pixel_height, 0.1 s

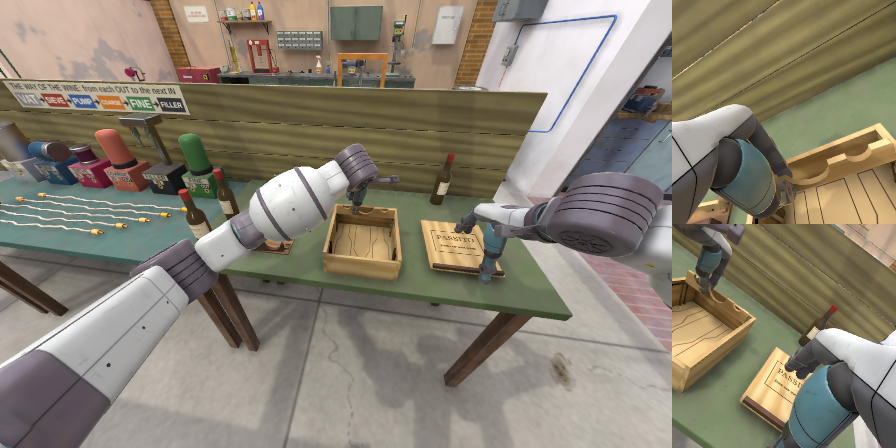R 323 382 369, 0 99 11, 5 -11 99, 119, tips 21 -14 152, 30 130 154, 6 130 155. L 63 439 622, 1 100 10, 5 10 -99, 0, tips 22 -47 153, 25 -69 155, 9 -56 78. Base. Camera 554, 0 63 77, 100 0 0

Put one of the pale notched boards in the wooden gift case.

R472249172t500500500i500500500m500500500 L353208107t503483494i502516493m500501501 B500500500
